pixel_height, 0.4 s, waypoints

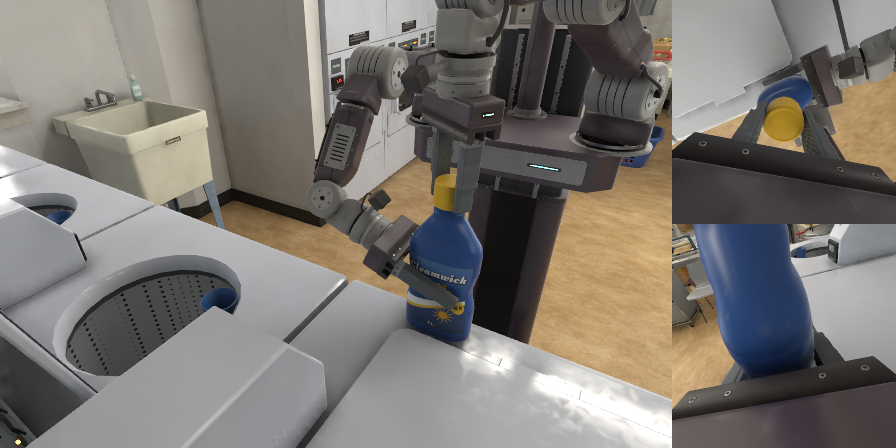R 173 435 524, 78 38 -51, -55 0 -84, 60. L 152 273 536, 0 100 0, -32 0 95, 49. Camera 512, -2 51 86, 100 4 0

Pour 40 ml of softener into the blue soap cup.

R455287078500500500490 L456157299495497510490
